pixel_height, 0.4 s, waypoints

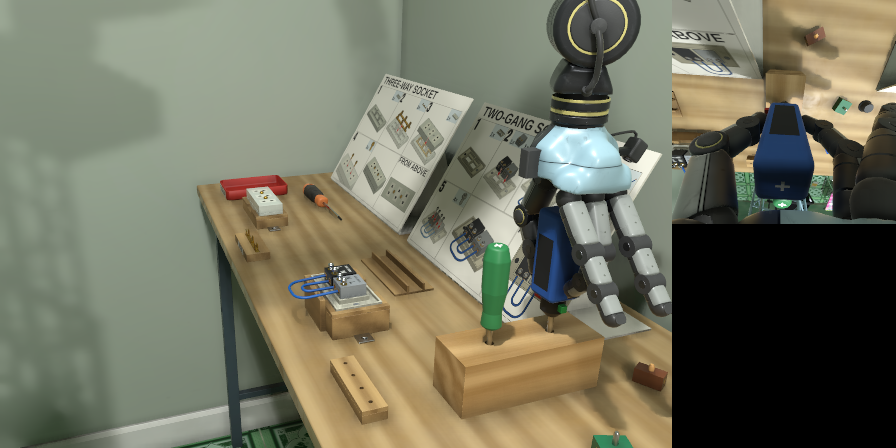R 261 308 666, 0 100 0, 34 0 -94, 37, tips 0 -32 176, 30 121 160, 0 29 178, -30 121 161. Camera 459, 0 35 94, 100 0 0

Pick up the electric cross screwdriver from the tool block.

R557266155500500500483t500526490i500489509m500459482r500489508
